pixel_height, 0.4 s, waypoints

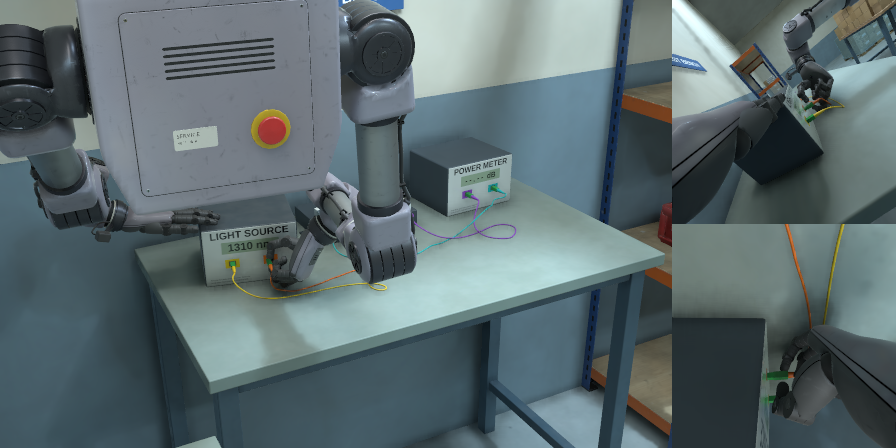R -168 738 1491, -94 17 29, 6 93 -36, 6, tips 16 31 108, 22 61 110, 5 43 74, -11 40 66, -27 38 59. L -351 716 1508, 39 91 16, -85 42 -31, 29, tips 56 -104 74, 30 -143 97, 5 -153 102, -20 -145 98, -44 -122 85. Base. Camera 789, -1 40 92, 100 3 0

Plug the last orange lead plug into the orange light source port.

R265265047500500500494t500504500i500493500m500501500r500500500l500500500 L176262055494499510485t499499500i496521517m499520518r502504505l500500500 B500500500
